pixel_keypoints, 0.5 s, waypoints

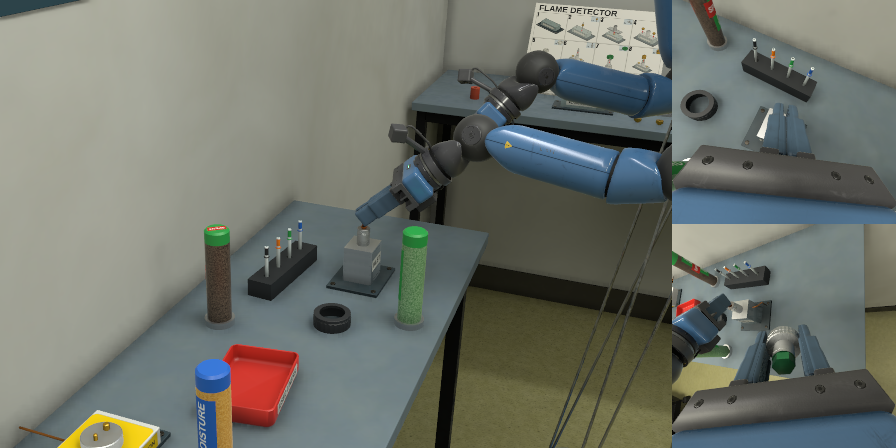R 201 -116 1462, -71 69 13, 11 -7 99, 37. L 50 -16 1346, -78 54 32, 10 -40 91, 5. Camera 651, 3 -91 -40

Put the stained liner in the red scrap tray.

R657334500609403512609404488 L588391489530449487529454490
